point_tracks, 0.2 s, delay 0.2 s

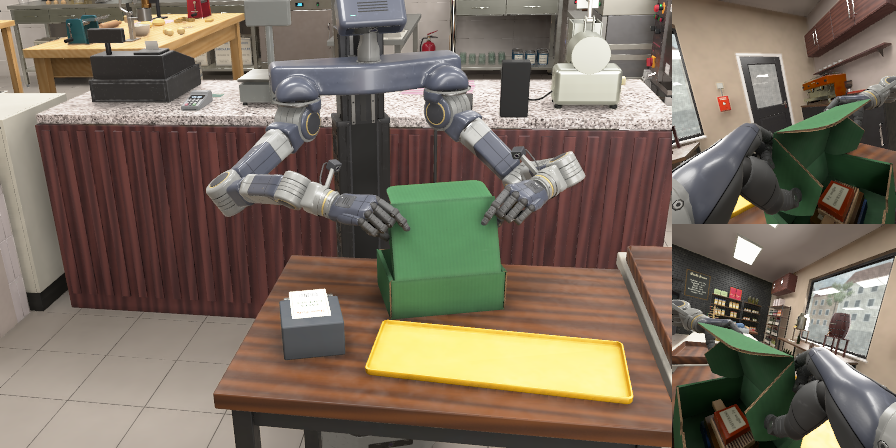R 123 15 1521, 75 63 22, 48 -28 -83, 41, tips 16 8 124, 15 85 125, 6 43 74, -10 40 66, -22 40 59. L 326 -1 1540, -67 74 8, 35 22 91, 35, tips 15 -12 124, 15 -80 125, 6 -44 69, -10 -40 62, -21 -40 56. Base. Camera 775, -4 -92 -38
0: (350.9, 193.8, 1.496)
1: (385.5, 234.0, 1.547)
2: (401.2, 226.2, 1.496)
3: (0.016, 0.008, 0.124)
4: (0.015, 0.085, 0.125)
5: (0.006, 0.043, 0.074)
6: (-0.010, 0.040, 0.066)
7: (-0.022, 0.040, 0.059)
10: (527.0, 180.5, 1.530)
11: (490.1, 225.1, 1.565)
12: (486.0, 219.5, 1.515)
13: (0.015, -0.012, 0.124)
14: (0.015, -0.080, 0.125)
15: (0.006, -0.044, 0.069)
16: (-0.010, -0.040, 0.062)
17: (-0.021, -0.040, 0.056)
base: (0.000, 0.000, 0.000)

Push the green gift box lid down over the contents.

0: (346.7, 211.4, 1.525)
1: (384.3, 247.7, 1.573)
2: (400.0, 235.1, 1.531)
3: (0.016, 0.009, 0.124)
4: (0.014, 0.086, 0.126)
7: (-0.021, 0.040, 0.059)
10: (527.0, 197.9, 1.561)
11: (487.7, 239.1, 1.594)
12: (480.5, 229.0, 1.548)
13: (0.015, -0.011, 0.124)
15: (0.006, -0.044, 0.071)
17: (-0.021, -0.040, 0.057)
